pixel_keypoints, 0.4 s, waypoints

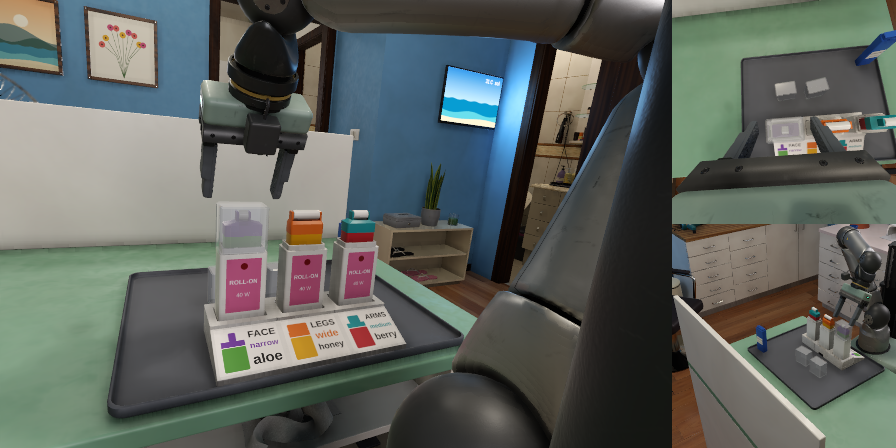R -116 -47 457, -30 72 63, 90 -1 44, 74. Base. Camera 277, 9 -97 -22

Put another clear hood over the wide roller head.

R413318631365442596434444593 B500500500
